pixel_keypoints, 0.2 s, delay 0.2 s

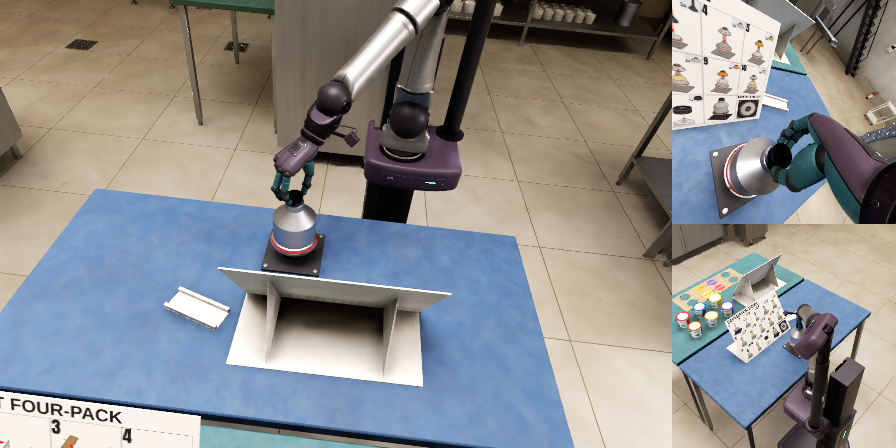R -96 -70 1076, -6 73 68, -79 38 -49, 33, tips 14 23 124, 23 71 125, 6 71 125, -10 43 56, -22 42 51. Base. Camera 893, 7 -73 -68

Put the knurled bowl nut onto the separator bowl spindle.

R459392501467455492452455510t503517496i499490498m500491497r500500501l501500500 B500500500
